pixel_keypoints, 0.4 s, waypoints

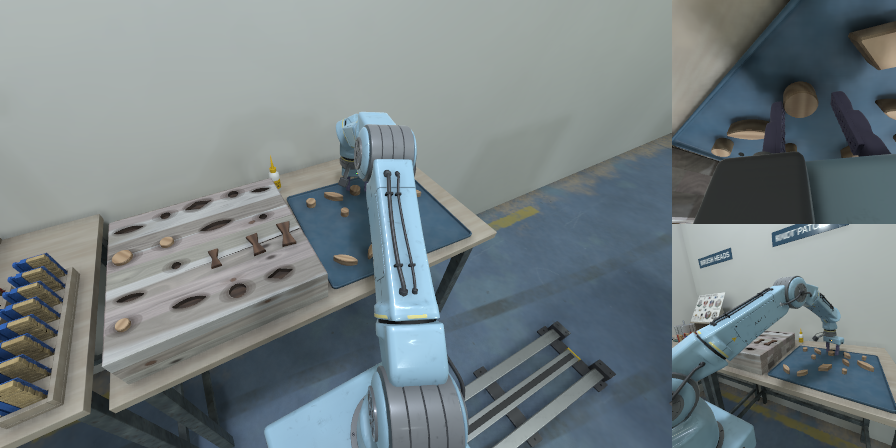R 46 -122 971, 0 70 71, 100 4 -4, 47. Base. Camera 629, 0 -71 -71

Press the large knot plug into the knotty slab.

R514396500510442499516443501
